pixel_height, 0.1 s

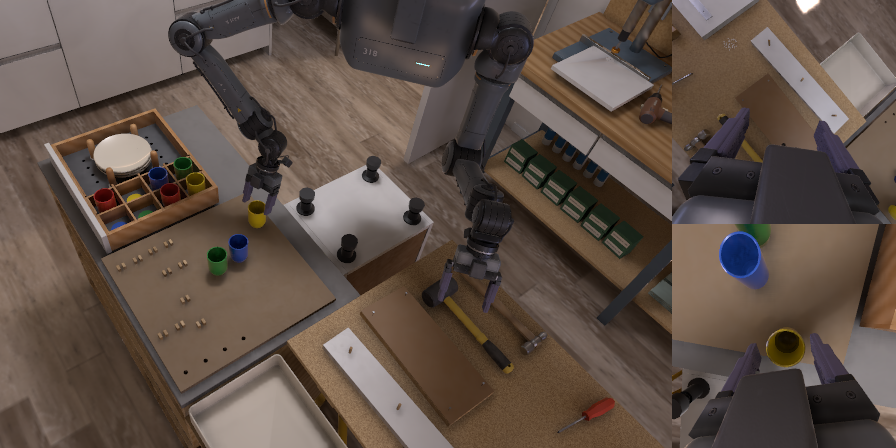R -93 1335 1123, -19 94 -29, -84 1 55, 72. L 418 1088 672, -12 87 -49, -98 -1 22, 94. Camera 1443, 9 78 62, 99 -11 0

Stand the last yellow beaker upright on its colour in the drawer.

R256207090500500500500 L463299355
